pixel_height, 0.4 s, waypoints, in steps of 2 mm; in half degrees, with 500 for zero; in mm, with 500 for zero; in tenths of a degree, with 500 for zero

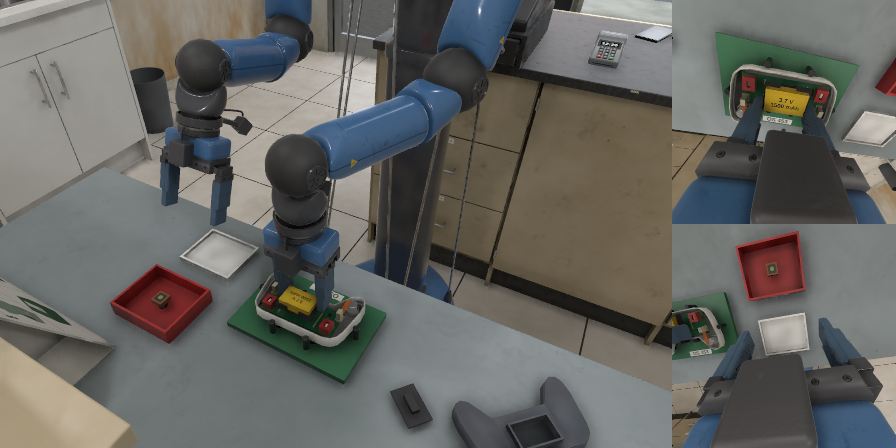R -234 486 628, -17 94 -30, -87 0 49, 94. L -48 540 491, 0 100 1, -87 0 48, 57. Base. Camera 1472, 0 64 77, 100 0 0

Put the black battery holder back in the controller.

R193206493 L304296460502499507490 B500500500
